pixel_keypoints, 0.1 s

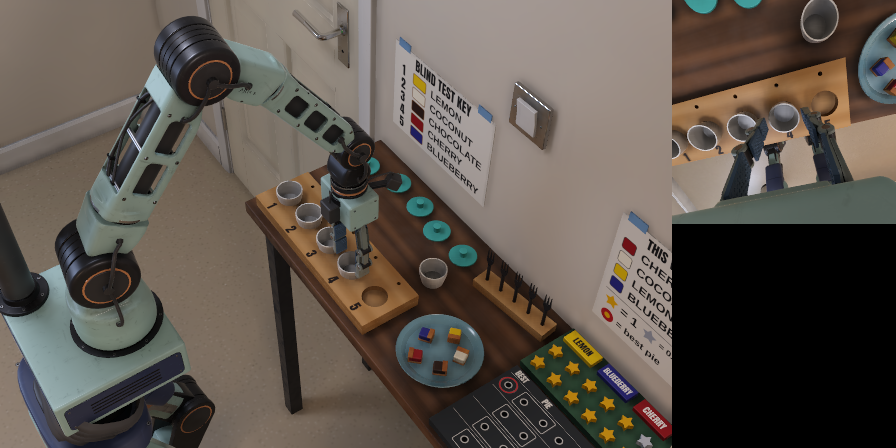R 28 57 1665, 3 67 74, 55 61 -57, 60. Base. Camera 2164, -2 -67 -74

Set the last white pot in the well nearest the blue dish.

R523466489
